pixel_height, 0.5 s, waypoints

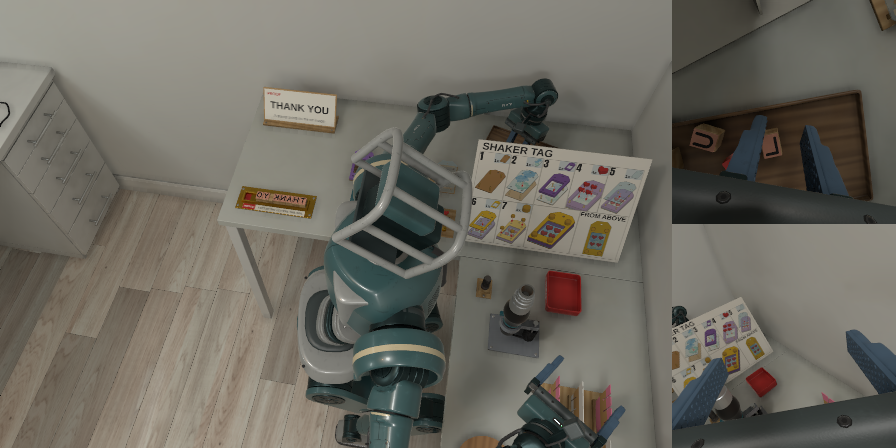R 372 1015 288, 72 20 67, 68 0 -73, 110. L 450 1372 1093, -22 96 -17, -62 0 79, 33. Base. Camera 1434, -5 85 53, 100 6 0

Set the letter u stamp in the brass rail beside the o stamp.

R585387419 L513150061500500500500 B530499446
